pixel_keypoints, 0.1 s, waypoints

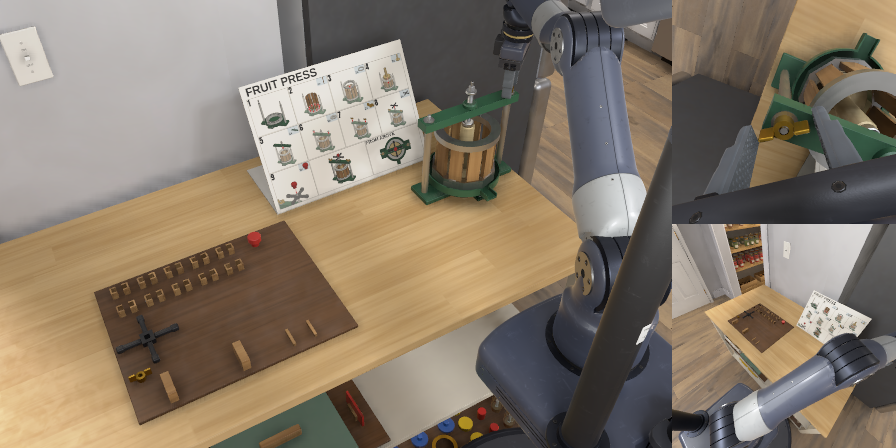R 392 -311 1495, 4 72 69, -40 65 -65, 51. Base. Camera 1041, -4 -73 -68

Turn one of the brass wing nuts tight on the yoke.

R678219500675281500667305500 B500499500
